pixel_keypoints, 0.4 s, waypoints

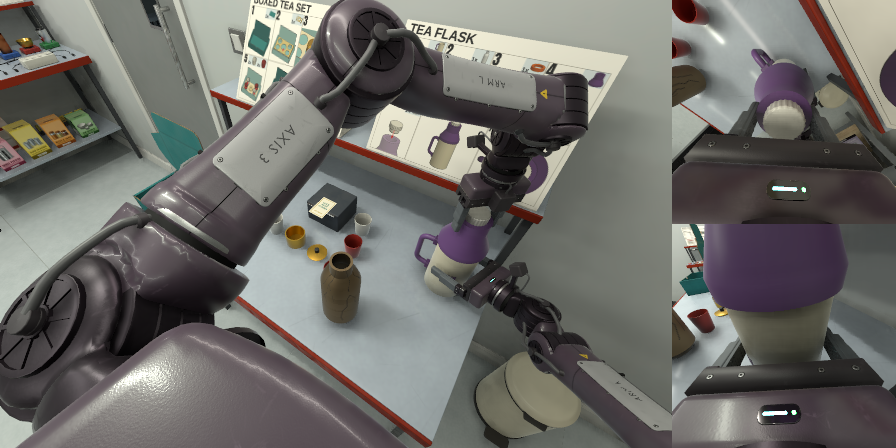R 290 93 732, -55 -47 69, 82 -43 37, 99. L 292 -3 616, 0 67 74, 99 -12 10, 69. Base. Head 41 48. Camera 700, 0 -67 -74

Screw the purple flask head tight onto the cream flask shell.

R658599502598571505627539500 L658431503654511467618484537 B500500500
